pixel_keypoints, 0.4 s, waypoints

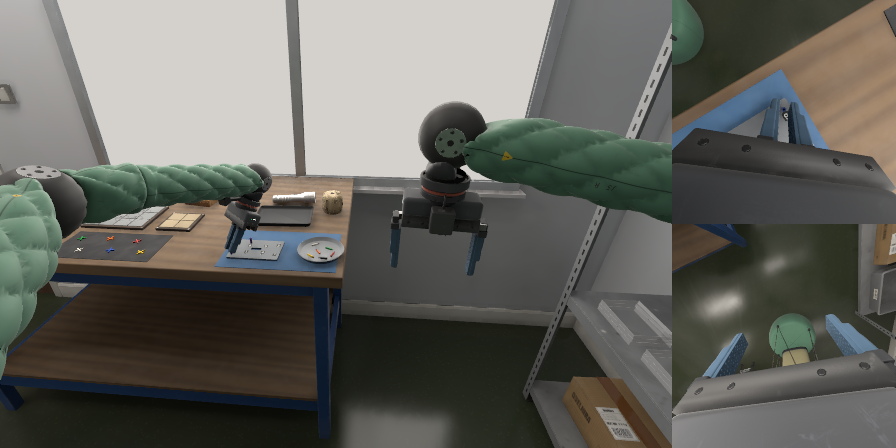R 158 63 560, 0 88 47, 98 9 -17, 110. L -302 66 975, -37 92 12, -66 -35 66, 13. Camera 551, 0 -88 -47

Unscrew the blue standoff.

R604456500 L411481476394528502395537496
